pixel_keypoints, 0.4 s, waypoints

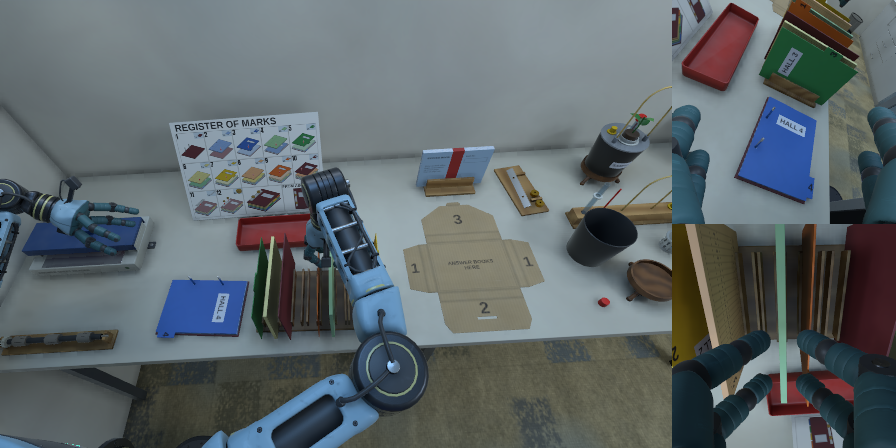R -16 70 798, 2 57 82, -100 2 1, 18, tips 19 -17 131, 19 17 131, -19 17 131, -19 -17 131. L -494 14 837, 89 32 34, 17 46 -87, 112, tips 19 66 131, 19 -66 131, -19 -66 131, -19 66 131. Base. Camera 909, -3 -58 -81

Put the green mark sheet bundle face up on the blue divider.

R492530572503570563484571563t500500500i500501500m500500500r500500500 L228482500 B500500500
